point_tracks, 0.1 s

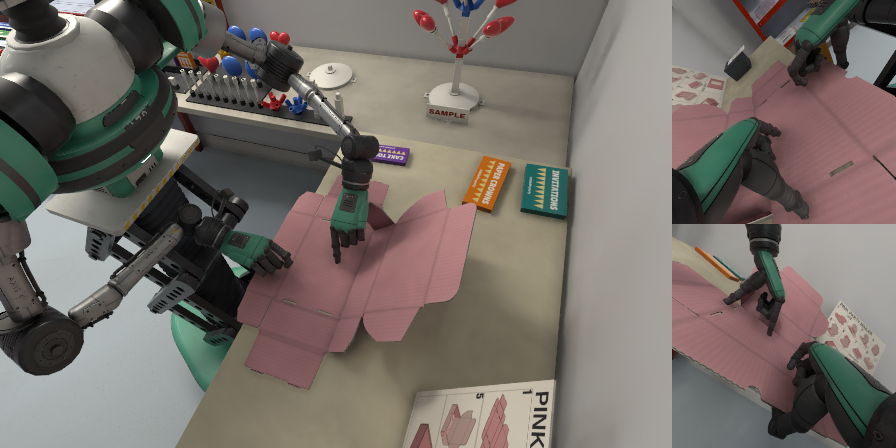R -132 100 919, 50 64 58, 79 -6 -61, 34, tips 15 13 109, 15 80 110, 6 43 74, -10 40 66, -21 39 59. L 25 34 932, 13 60 79, 35 -77 53, 74, tips 15 14 122, 15 -106 123, 6 -44 74, -10 -40 66, -22 -39 59. Base. Camera 773, -11 -60 -79
0: (245.1, 233.8, 0.849)
1: (269.7, 266.3, 0.935)
2: (286.0, 266.6, 0.903)
3: (0.015, 0.013, 0.109)
4: (0.015, 0.080, 0.110)
5: (0.006, 0.043, 0.074)
6: (-0.010, 0.040, 0.066)
7: (-0.021, 0.039, 0.059)
10: (339.5, 204.9, 0.838)
11: (352.1, 222.3, 0.957)
12: (338.6, 254.0, 0.907)
13: (0.015, 0.014, 0.122)
14: (0.015, -0.106, 0.123)
15: (0.006, -0.044, 0.074)
16: (-0.010, -0.040, 0.066)
17: (-0.022, -0.039, 0.059)
base: (0.000, 0.000, 0.000)

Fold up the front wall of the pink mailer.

0: (243.2, 226.5, 0.823)
1: (268.5, 260.6, 0.910)
2: (285.3, 260.6, 0.877)
5: (0.006, 0.043, 0.073)
10: (339.9, 209.5, 0.848)
11: (352.0, 225.0, 0.968)
12: (339.3, 256.2, 0.921)
13: (0.015, 0.012, 0.123)
17: (-0.021, -0.039, 0.060)
